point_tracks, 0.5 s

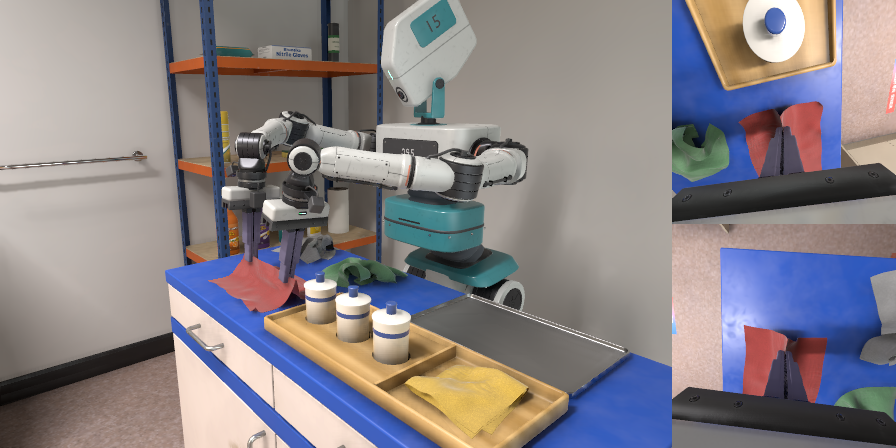R -202 76 1166, -4 98 20, 82 -8 56, 2. L -104 108 1027, -17 91 37, -82 8 -57, 2. Base. Camera 404, -1 -97 -24
0: (250.5, 205.1, 1.142)
1: (246.1, 255.3, 1.160)
2: (254.5, 254.2, 1.172)
10: (293.6, 222.1, 0.982)
11: (281.0, 274.9, 1.021)
12: (290.1, 273.5, 1.033)
base: (0.000, 0.000, 0.000)

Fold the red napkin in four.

0: (249.1, 189.5, 1.133)
1: (240.1, 240.1, 1.144)
2: (248.0, 240.1, 1.155)
10: (292.0, 204.3, 0.972)
11: (274.9, 258.1, 1.005)
12: (283.4, 257.9, 1.017)
